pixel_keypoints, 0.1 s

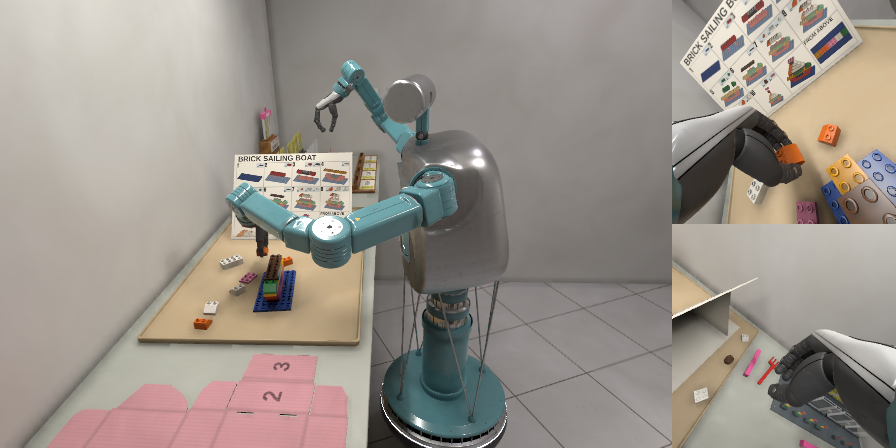R -34 -363 1585, 6 92 39, -97 -4 23, 16, tips 15 31 124, 21 63 125, 4 62 125. L -218 74 1236, 5 92 40, 5 39 -92, 27, tips 15 -25 125, 21 -66 125, 4 -67 125. Base. Camera 617, -5 -92 -40

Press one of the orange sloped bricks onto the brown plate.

R488308500496356499485356501t500500500i500501500m500501500 L422477489427537496427531485t501483495i500511497m500506498 B500500500
